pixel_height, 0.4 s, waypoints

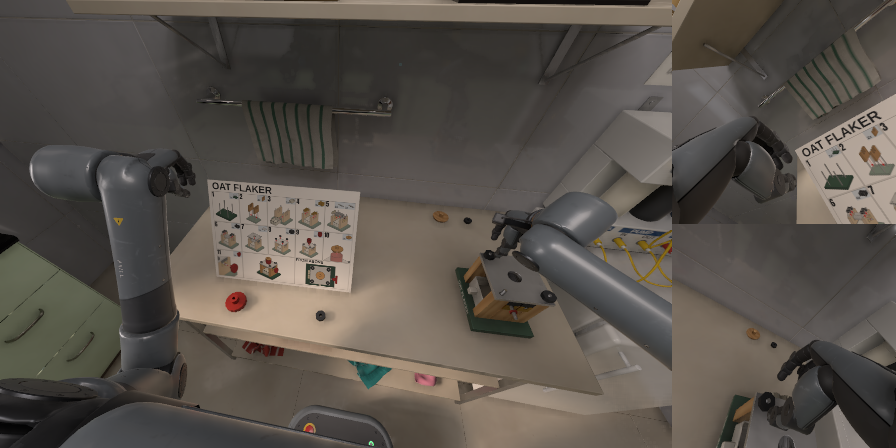R 406 457 359, 0 100 1, 44 -1 90, 23, tips 17 19 124, 26 74 125, 6 44 74, -13 41 66. L -345 332 430, -5 94 34, 9 34 -94, 14, tips 16 -31 123, 25 -62 124, 6 -62 124, -13 -40 66. Base. Camera 649, 0 73 68, 100 0 0

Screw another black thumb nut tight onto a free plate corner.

R499242196499500500501t500500500i500500500m500500500r500500500 L185185318500500500501t500501500i500500500m500500500r500500500 B500500500
